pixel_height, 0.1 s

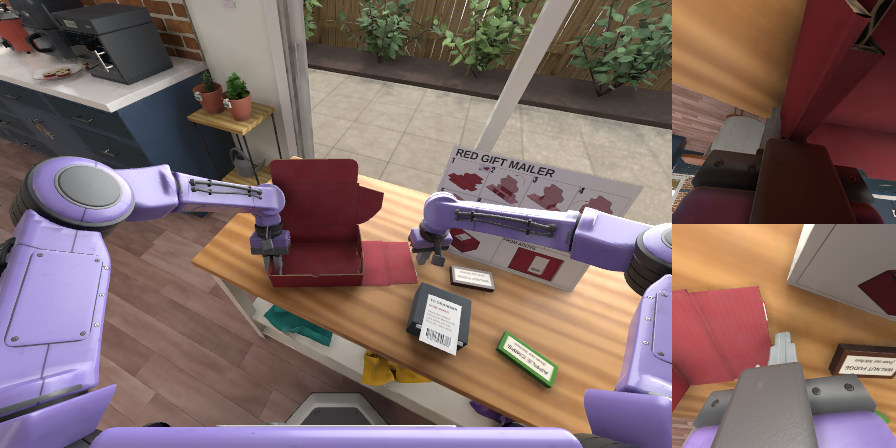R 250 624 390, 3 100 0, 100 -3 8, 0. L -171 615 338, 0 90 -44, 100 0 1, 13. Base. Head 0 50. Camera 644, 0 77 64, 100 0 0

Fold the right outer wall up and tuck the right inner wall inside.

R419258016500500500500 L274273024497500500487 B500500500 E501500
